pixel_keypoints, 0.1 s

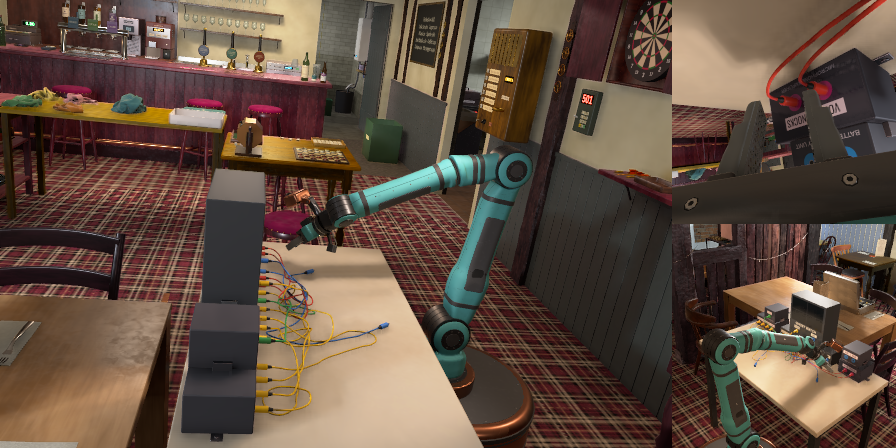R -141 69 1886, -71 49 51, -46 23 -86, 31. Camera 767, 12 -94 -32

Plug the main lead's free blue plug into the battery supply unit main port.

R480507486464529494453535497
